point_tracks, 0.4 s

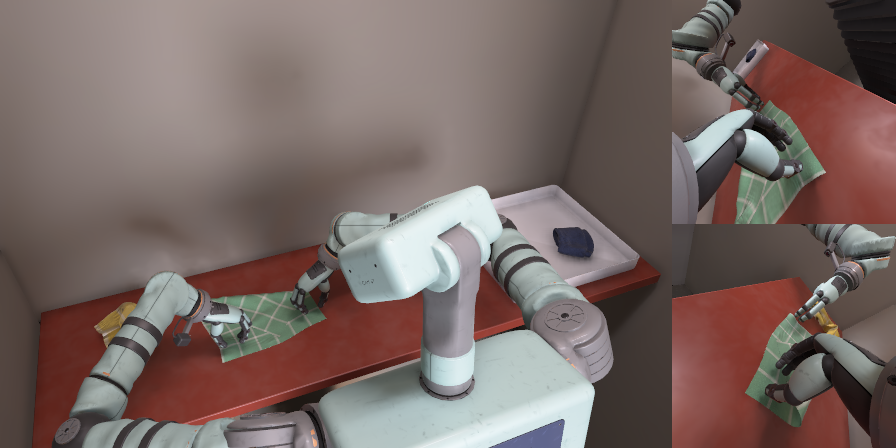R -51 181 1214, 1 78 63, -92 25 -30, 24, tips 13 21 104, 18 58 105, 3 57 105. L -215 241 1141, 1 77 63, -90 28 -32, 24, tips 13 -21 105, 18 -58 105, 3 -58 105. Base. Camera 947, -1 -77 -63
0: (309.7, 265.4, 1.139)
1: (320.9, 302.0, 1.221)
2: (302.4, 307.9, 1.208)
3: (0.013, 0.021, 0.104)
4: (0.018, 0.058, 0.105)
5: (0.003, 0.057, 0.105)
10: (223.4, 299.6, 1.065)
11: (221.3, 343.0, 1.134)
12: (241.7, 335.7, 1.148)
13: (0.013, -0.021, 0.105)
14: (0.018, -0.058, 0.105)
15: (0.003, -0.058, 0.105)
base: (0.000, 0.000, 0.000)

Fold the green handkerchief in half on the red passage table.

0: (310.0, 276.9, 1.160)
1: (320.6, 311.1, 1.244)
2: (303.5, 318.7, 1.227)
3: (0.013, 0.021, 0.105)
10: (226.4, 311.4, 1.085)
11: (223.6, 352.8, 1.155)
12: (243.8, 346.5, 1.167)
13: (0.013, -0.021, 0.104)
